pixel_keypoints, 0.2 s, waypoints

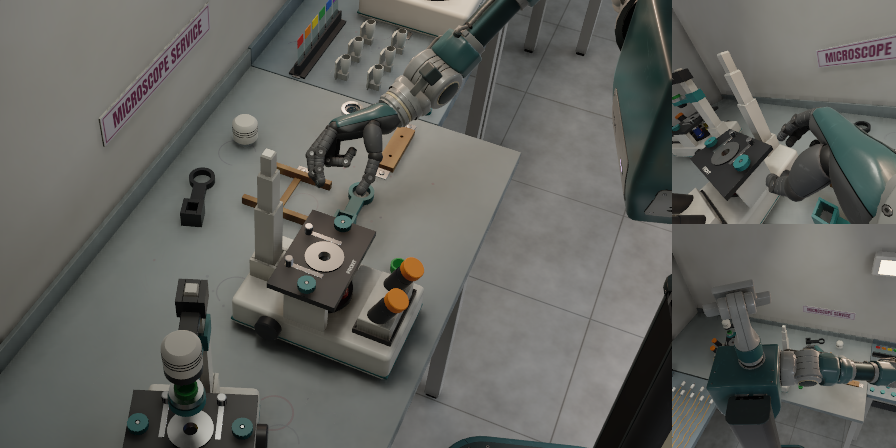R 8 -63 1462, -22 96 -16, -97 -23 -8, 47, tips 15 16 124, 24 78 126, 6 78 126, -10 40 66, -21 39 60. Base. Camera 1186, 5 -68 -73

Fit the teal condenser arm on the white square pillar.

R519323501529444511489434506t500500500i500500500m500499500r500500500l501500500 B500500500
